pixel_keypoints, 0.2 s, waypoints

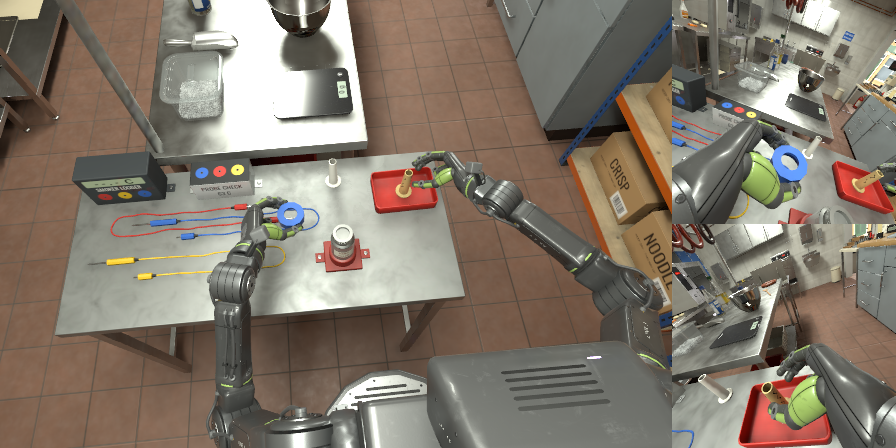R 201 -123 1055, -81 14 57, 18 -87 46, 39, tips 15 18 124, 24 72 126, 6 71 125, -10 42 58, -22 41 53. L -101 -16 924, 68 -16 72, 57 73 -37, 50, tips 15 -14 124, 23 -78 125, 7 -79 125, -10 -43 55, -22 -42 51. Base. Camera 995, -1 -44 -90

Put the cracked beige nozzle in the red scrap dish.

R636394468586429467588395471t500498500i500506499m500506500r500499505l500500503 L406501499459501503446474496t503456485i499522495m499522493r500500500l500500500 B500500500
